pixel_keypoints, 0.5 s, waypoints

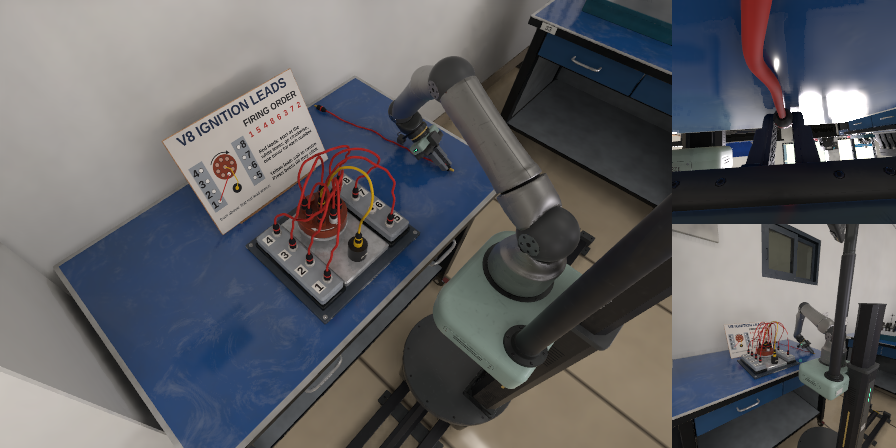R 349 -189 1284, 67 71 22, 57 -68 46, 15. Base. Camera 1768, 0 -57 -82

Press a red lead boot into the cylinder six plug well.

R628357327640409377640401374 B500500500
